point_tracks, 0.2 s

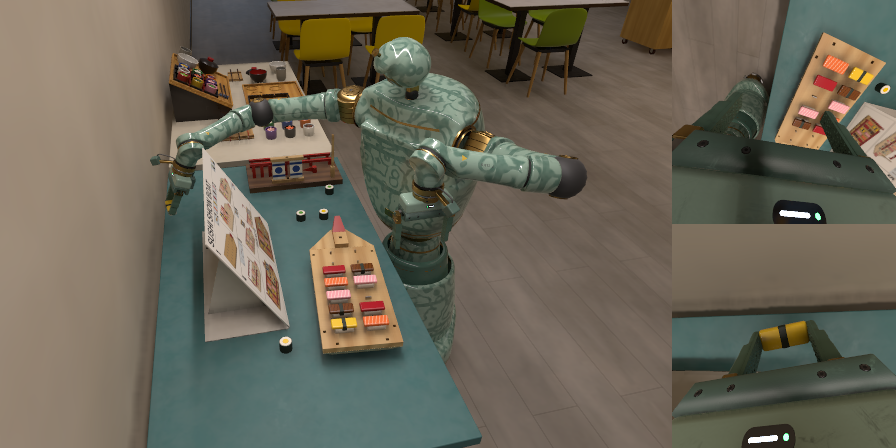R -527 -60 1589, -41 83 37, -40 -53 75, 61. L 199 35 1168, -1 82 57, -97 14 -21, 110. Base. Camera 1713, 1 -82 -57
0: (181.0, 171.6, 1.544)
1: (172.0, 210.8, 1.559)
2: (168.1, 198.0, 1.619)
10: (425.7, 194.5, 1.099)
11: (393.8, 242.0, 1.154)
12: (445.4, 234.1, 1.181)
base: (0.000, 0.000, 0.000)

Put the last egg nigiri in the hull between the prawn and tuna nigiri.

0: (176.8, 154.8, 1.504)
1: (168.0, 195.0, 1.520)
2: (163.6, 183.5, 1.575)
10: (425.8, 194.4, 1.099)
11: (393.8, 241.9, 1.154)
12: (445.4, 234.0, 1.181)
